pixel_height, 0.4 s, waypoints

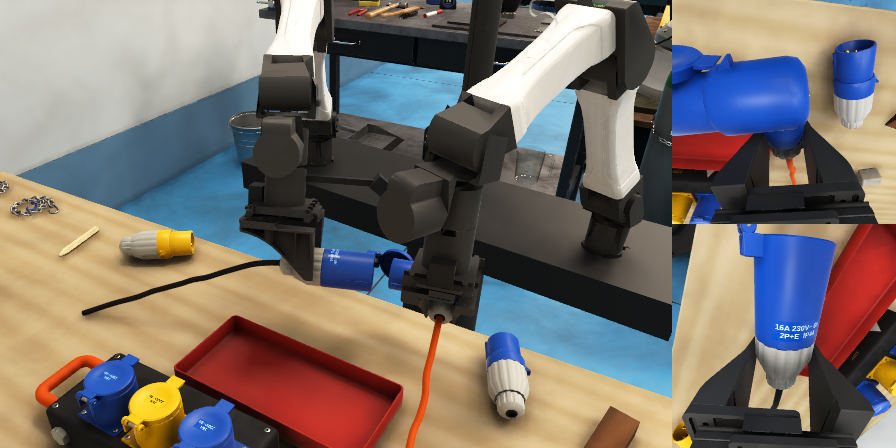R -33 468 673, -6 96 -26, -13 -27 -95, 53. L 140 480 588, -5 99 -13, 95 1 -31, 33. Camera 578, 0 51 86, 100 0 0

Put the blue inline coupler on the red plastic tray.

R312265111500500499490 L431310091495498507490
